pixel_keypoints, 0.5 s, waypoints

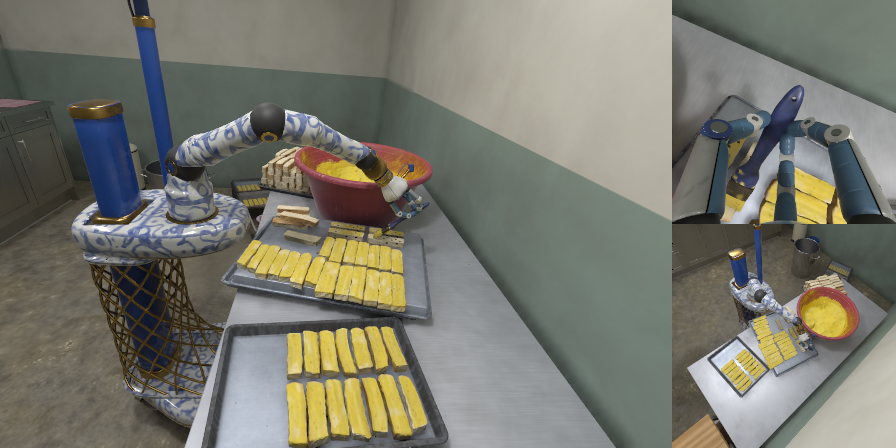R 266 -44 1111, 69 64 34, -8 54 -84, 16, tips 0 -26 147, 7 9 142, -7 9 142. Base. Camera 1489, 7 -88 -47

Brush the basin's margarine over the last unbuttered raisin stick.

R578447493600481487601485499t500536478i500479493m500478493 B500500500
